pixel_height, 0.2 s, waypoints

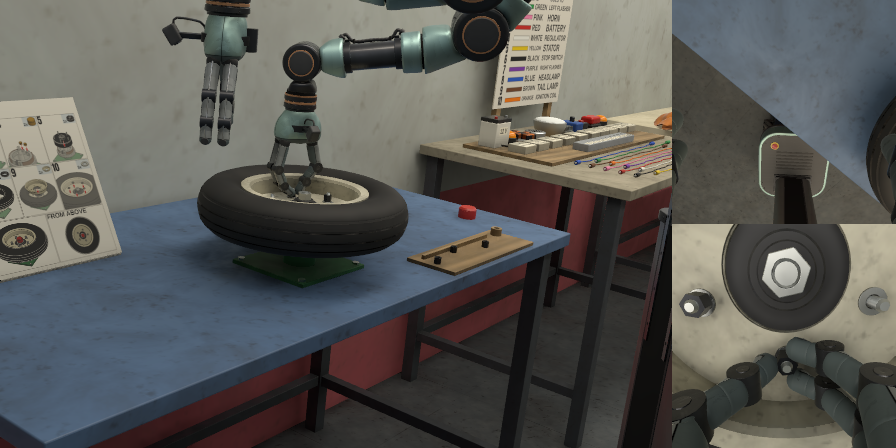R -44 392 1629, 0 100 0, -89 0 -46, 5, tips 0 -12 146, 12 10 146, -12 9 146. L -138 213 1212, 0 100 0, -1 0 100, 126, tips 0 75 145, 12 -74 147, -12 -74 147. Base. Camera 528, 2 27 96, 100 -9 0

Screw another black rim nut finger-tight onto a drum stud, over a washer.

R291186136500496500495t500510496i500496498m500499499 L220124314500500500500 B501501500
